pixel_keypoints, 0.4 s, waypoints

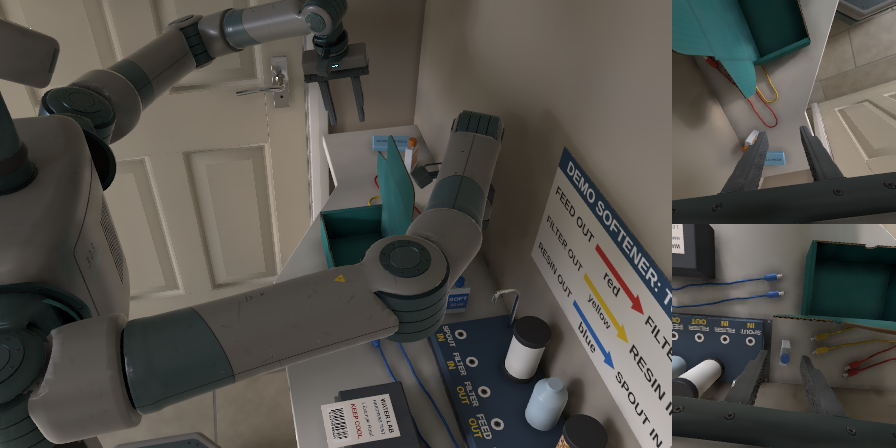R 214 54 1120, -1 73 68, -11 -68 73, 50. L 24 -234 1333, 18 62 76, -98 10 15, 50. Base. Camera 978, 0 -73 -68

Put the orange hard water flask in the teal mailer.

R634489530629580530620539528 L559320582551359591579367584 B500500500
